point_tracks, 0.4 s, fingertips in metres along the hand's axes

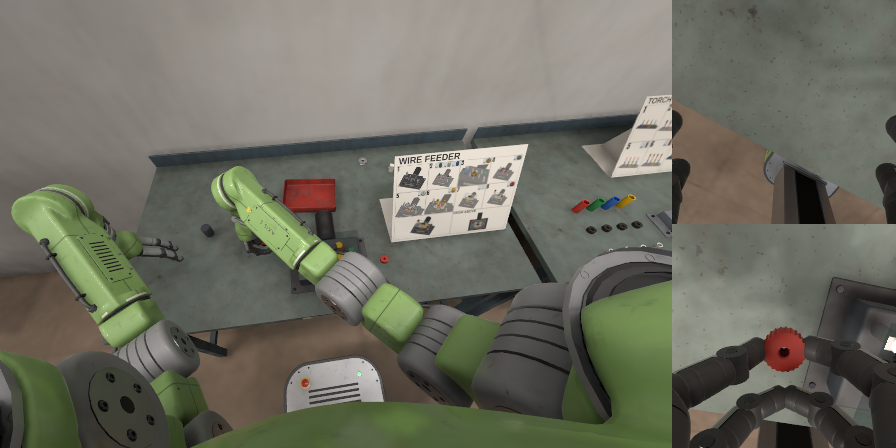R -203 62 760, 1 53 85, 94 -29 18, 19, tips 18 -17 146, 18 18 146, -18 5 145, -18 -4 145. L -472 112 660, 0 53 85, 80 -51 32, 126, tips 18 74 147, 18 -74 147, -18 -74 147, -18 74 147. Base. Head -8 58. Camera 825, 0 -53 -85
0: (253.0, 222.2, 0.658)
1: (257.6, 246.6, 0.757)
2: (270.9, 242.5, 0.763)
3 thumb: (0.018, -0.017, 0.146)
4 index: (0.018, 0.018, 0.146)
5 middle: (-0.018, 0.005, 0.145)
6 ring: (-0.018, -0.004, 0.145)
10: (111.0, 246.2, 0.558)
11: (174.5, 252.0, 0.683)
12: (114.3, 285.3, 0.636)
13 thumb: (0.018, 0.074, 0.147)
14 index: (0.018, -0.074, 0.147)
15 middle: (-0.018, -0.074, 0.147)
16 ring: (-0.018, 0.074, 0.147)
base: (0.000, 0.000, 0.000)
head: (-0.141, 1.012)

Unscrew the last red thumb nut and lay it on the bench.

0: (247.5, 229.0, 0.679)
1: (254.8, 250.1, 0.780)
2: (262.9, 249.7, 0.781)
3 thumb: (0.018, 0.018, 0.125)
4 index: (0.018, -0.028, 0.113)
5 middle: (-0.018, -0.037, 0.108)
6 ring: (-0.018, 0.038, 0.108)
10: (111.0, 246.1, 0.558)
11: (174.5, 251.9, 0.683)
12: (114.3, 285.3, 0.636)
head: (-0.143, 1.009)
